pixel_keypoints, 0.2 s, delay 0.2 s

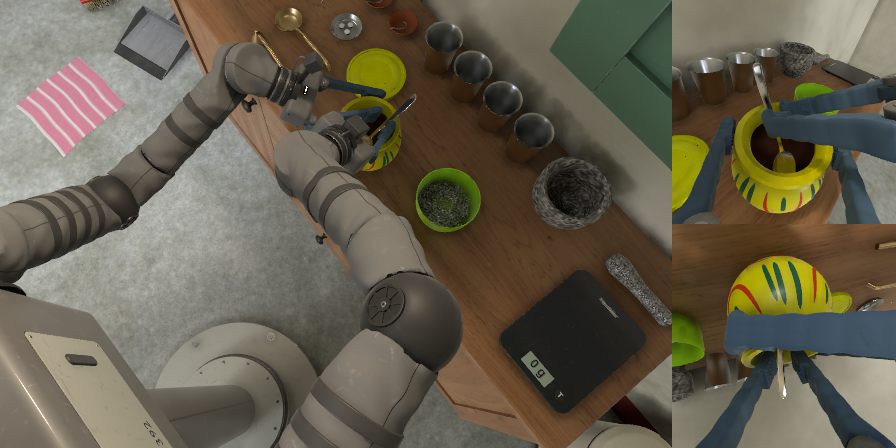R 80 -185 947, 51 -40 76, -68 -72 8, 20. L 61 -179 967, 88 34 33, -26 93 -27, 124. Camera 1772, -1 -28 -96

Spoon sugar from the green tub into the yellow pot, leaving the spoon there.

R506377481548362483531335483 L463308497
